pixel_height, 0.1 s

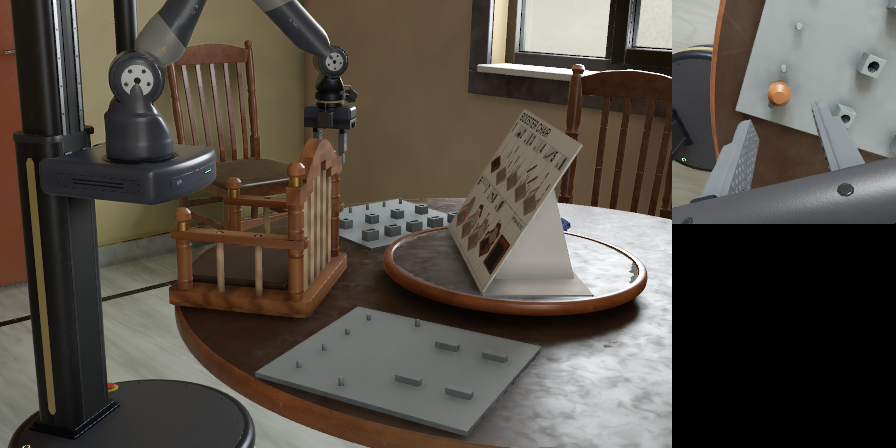R -11 387 1939, 0 100 0, 95 0 -31, 45. Base. Camera 535, 0 27 96, 100 -1 0

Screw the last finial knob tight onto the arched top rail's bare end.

R324175110500491500500 B500500500
